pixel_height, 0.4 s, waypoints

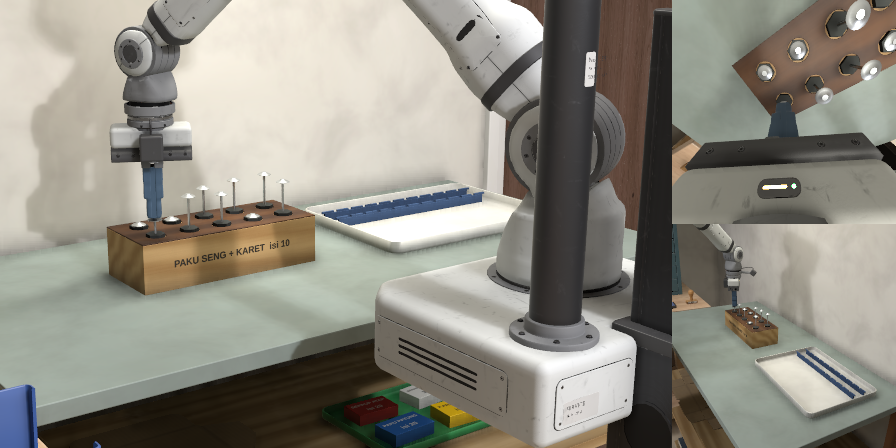R -258 392 1542, 0 100 1, 99 0 16, 0. Base. Camera 506, 0 26 97, 100 0 0

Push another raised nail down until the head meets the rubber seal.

R154226087499500499501 B500500500
